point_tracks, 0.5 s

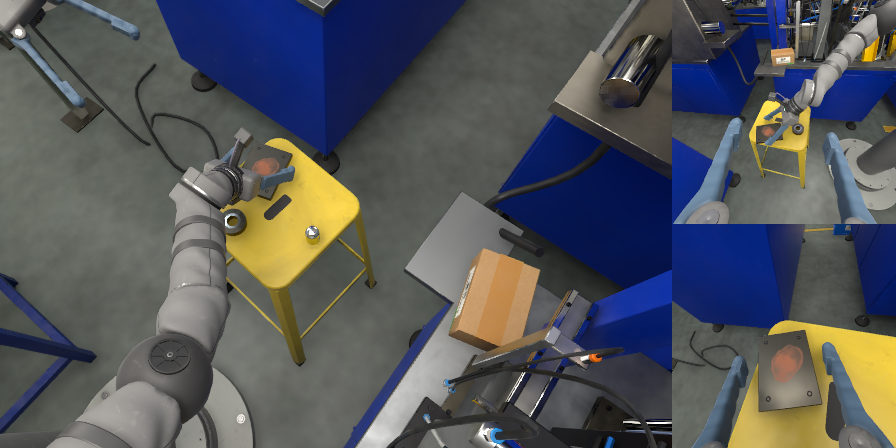R -159 -127 979, 25 -32 91, 93 33 -14, 115. L -364 -250 724, 74 56 36, -56 82 -13, 124. Camera 1541, 0 -38 -92
0: (235.4, 176.7, 0.870)
1: (231.9, 153.9, 0.988)
2: (289.6, 173.6, 0.970)
10: (29.6, 9.1, 0.681)
11: (75.5, 100.5, 0.715)
12: (132.4, 29.9, 0.734)

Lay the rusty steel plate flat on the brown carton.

0: (237.3, 180.0, 0.881)
1: (233.5, 157.1, 1.000)
2: (290.6, 176.7, 0.981)
10: (29.5, 9.1, 0.681)
11: (75.4, 100.5, 0.715)
12: (132.3, 29.9, 0.734)
